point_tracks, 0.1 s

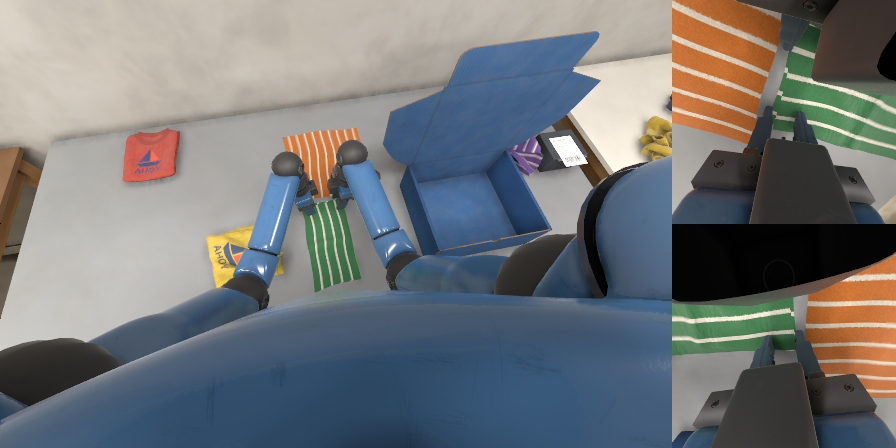R 10 -76 878, -14 43 89, -31 -87 37, 32. L -87 -56 871, 14 38 92, 32 86 -40, 32. Base. Camera 1594, 0 -40 -92
0: (344.1, 178.1, 0.771)
1: (340.5, 206.4, 0.869)
2: (335.4, 192.8, 0.888)
10: (298.0, 187.0, 0.761)
11: (310.2, 212.4, 0.860)
12: (305.6, 198.9, 0.881)
base: (0.000, 0.000, 0.000)

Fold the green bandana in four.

0: (344.1, 178.5, 0.774)
1: (340.3, 206.3, 0.872)
2: (335.6, 193.4, 0.890)
10: (298.4, 187.3, 0.762)
11: (310.4, 212.5, 0.862)
12: (306.1, 199.3, 0.882)
